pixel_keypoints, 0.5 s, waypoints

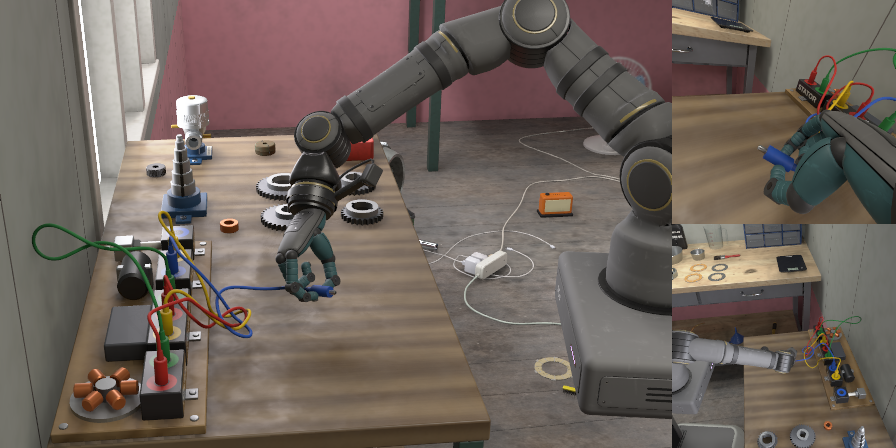R -20 94 1216, 34 94 2, -71 27 -65, 3, tips 14 27 90, 15 48 92, 6 36 55. Camera 645, 0 -90 -43

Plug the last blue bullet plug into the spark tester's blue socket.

R451395492459536506451540506t500505499i501495498m500500499
